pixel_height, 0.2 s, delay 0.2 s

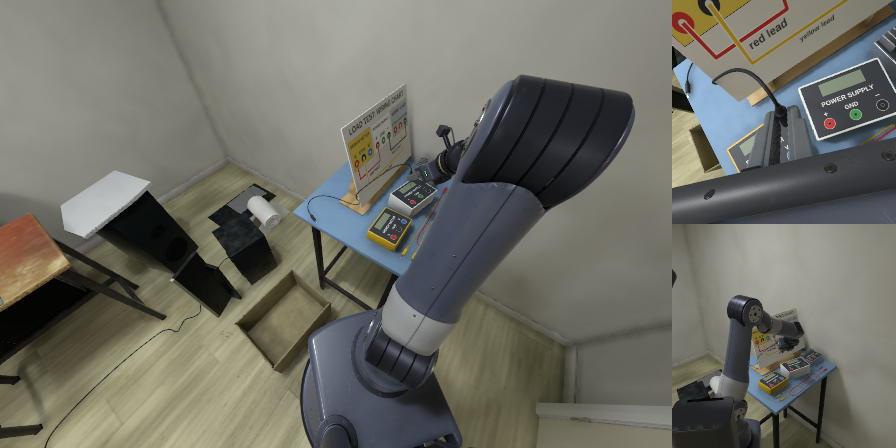R 245 468 550, -36 78 51, 82 1 57, 11. Base. Camera 687, 0 79 61, 100 0 0

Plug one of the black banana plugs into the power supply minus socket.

R430173186521508513489 B500500500
